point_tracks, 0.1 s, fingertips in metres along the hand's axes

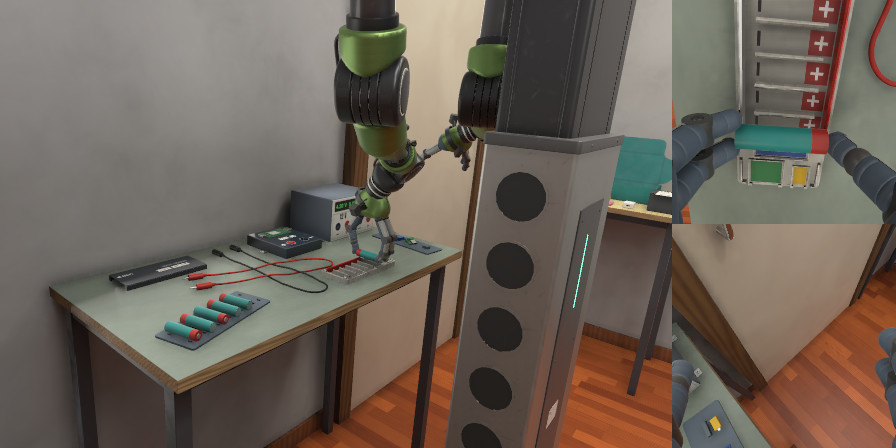R 303 -176 1401, -16 41 90, 98 0 17, 126, tips 0 -75 146, 12 74 147, -12 74 147. L 77 65 1150, -6 96 26, -75 -21 62, 59, tips 0 38 145, 12 -38 146, -12 -39 146. Base. Camera 404, 5 -96 -27
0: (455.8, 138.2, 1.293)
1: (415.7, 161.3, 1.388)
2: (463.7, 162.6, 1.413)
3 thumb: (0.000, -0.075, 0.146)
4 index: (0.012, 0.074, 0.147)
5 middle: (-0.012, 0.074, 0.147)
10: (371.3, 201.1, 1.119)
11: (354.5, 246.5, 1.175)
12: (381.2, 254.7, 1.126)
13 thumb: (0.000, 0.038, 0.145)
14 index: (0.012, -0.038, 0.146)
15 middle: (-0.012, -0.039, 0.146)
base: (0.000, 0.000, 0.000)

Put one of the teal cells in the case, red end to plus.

0: (455.8, 138.2, 1.293)
1: (415.7, 161.3, 1.388)
2: (463.7, 162.7, 1.414)
10: (370.8, 206.0, 1.123)
11: (356.5, 251.8, 1.174)
12: (378.1, 258.6, 1.133)
13 thumb: (0.000, 0.029, 0.144)
14 index: (0.012, -0.031, 0.145)
15 middle: (-0.012, -0.031, 0.146)
